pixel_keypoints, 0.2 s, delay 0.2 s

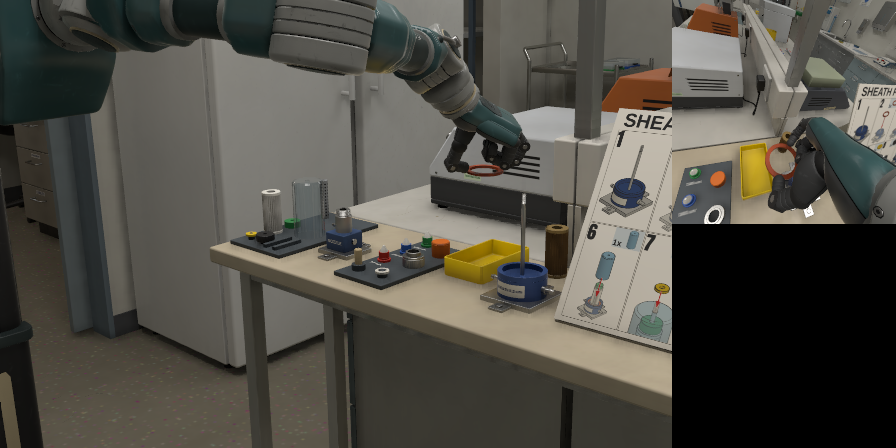R 216 -76 1304, -2 80 60, 99 -8 15, 30, tips 16 16 108, 16 78 109, 6 45 64, -10 42 57, -22 41 52. Base. Camera 462, -4 -96 -27

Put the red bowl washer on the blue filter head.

R693313441674428449701427441t500504499i500496499m500500501r500499500l500500500 B500500500
